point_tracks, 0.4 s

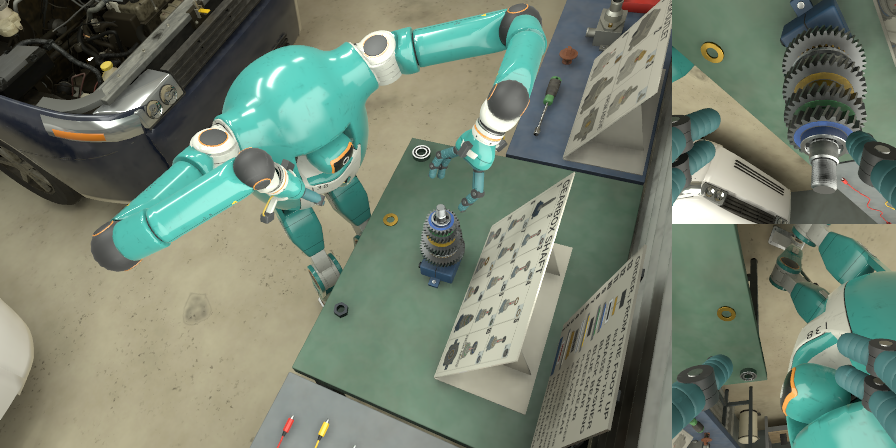R -73 -62 1103, 30 15 94, -89 -31 33, 67, tips 0 -42 146, 12 42 147, -12 41 147. L 249 -76 1101, -30 65 70, 44 74 -51, 83, tips 0 49 146, 12 -48 147, -12 -53 147. Base. Camera 1907, -19 -57 -80
0: (279.5, 182.3, 0.990)
1: (319.0, 200.5, 1.089)
2: (284.3, 188.9, 1.118)
3: (0.000, -0.042, 0.146)
4: (0.012, 0.042, 0.147)
5: (-0.012, 0.041, 0.147)
10: (477.0, 145.8, 1.017)
11: (463.4, 205.0, 1.075)
12: (437.0, 171.5, 1.127)
13: (0.000, 0.049, 0.146)
14: (0.012, -0.048, 0.147)
15: (-0.012, -0.053, 0.147)
base: (0.000, 0.000, 0.000)

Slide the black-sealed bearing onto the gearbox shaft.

0: (279.5, 182.3, 0.990)
1: (319.1, 200.5, 1.089)
2: (284.3, 188.9, 1.118)
4: (0.012, 0.042, 0.146)
5: (-0.012, 0.042, 0.146)
10: (475.9, 128.5, 1.091)
11: (454.6, 181.8, 1.154)
12: (439.4, 148.2, 1.206)
13: (0.000, 0.050, 0.146)
14: (0.012, -0.049, 0.147)
15: (-0.012, -0.049, 0.147)
